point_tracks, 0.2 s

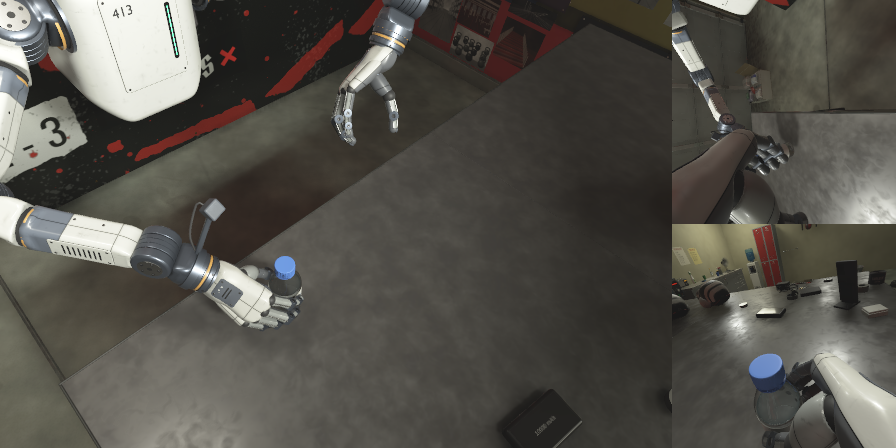R -87 112 773, 50 8 86, 63 65 -43, 46, tips 16 15 124, 21 75 125, 4 76 125, -12 72 122, -28 72 109. L 63 -164 799, 26 92 29, 97 -25 -7, 61, tips 16 -9 124, 21 -85 126, 4 -84 125, -12 -84 122, -27 -86 109. Camera 757, 8 -62 -78
0: (235.6, 292.1, 0.670)
1: (273.2, 274.9, 0.788)
2: (295.6, 302.1, 0.759)
3: (0.016, 0.015, 0.124)
4: (0.021, 0.075, 0.125)
5: (0.004, 0.076, 0.125)
6: (-0.012, 0.072, 0.122)
7: (-0.028, 0.072, 0.109)
10: (353.5, 60.7, 0.764)
11: (392.5, 124.1, 0.796)
12: (348.3, 136.2, 0.802)
13: (0.016, -0.009, 0.124)
14: (0.021, -0.085, 0.126)
15: (0.004, -0.084, 0.125)
16: (-0.012, -0.084, 0.122)
17: (-0.027, -0.086, 0.109)

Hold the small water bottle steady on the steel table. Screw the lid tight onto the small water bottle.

0: (226.5, 307.6, 0.660)
1: (270.8, 292.6, 0.772)
2: (286.8, 315.5, 0.749)
3: (0.016, 0.050, 0.115)
4: (0.020, 0.057, 0.121)
5: (0.005, 0.065, 0.122)
6: (-0.011, 0.067, 0.121)
10: (353.5, 60.8, 0.764)
11: (392.4, 124.3, 0.796)
12: (348.1, 136.3, 0.802)
16: (-0.012, -0.085, 0.122)
17: (-0.027, -0.087, 0.109)
